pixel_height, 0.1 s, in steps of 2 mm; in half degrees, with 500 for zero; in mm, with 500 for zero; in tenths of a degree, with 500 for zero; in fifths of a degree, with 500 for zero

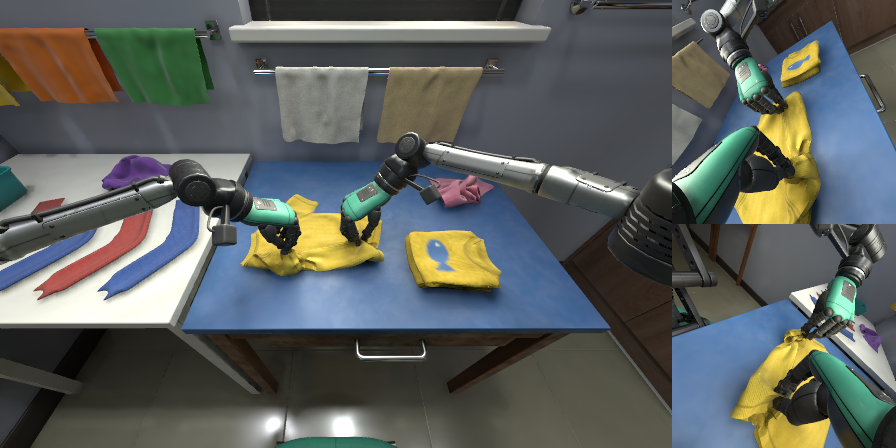R 53 422 364, 1 100 -5, -97 0 -25, 0, tips 15 37 125, 21 51 126, 6 53 126, -13 47 121, -28 49 109. L -111 403 322, -1 100 0, -88 -1 -47, 0, tips 12 -51 122, 21 -46 124, 7 -58 130, -13 -47 121, -28 -49 110. Base. Head 0 33. Camera 1215, 0 72 70, 100 0 0

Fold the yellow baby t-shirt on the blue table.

R359238401500504500500t505539479i497477489m499488493r500500500l500500500 L282248409500502500500t508470482i498518491m498521489r500499500l500500500 B500500500
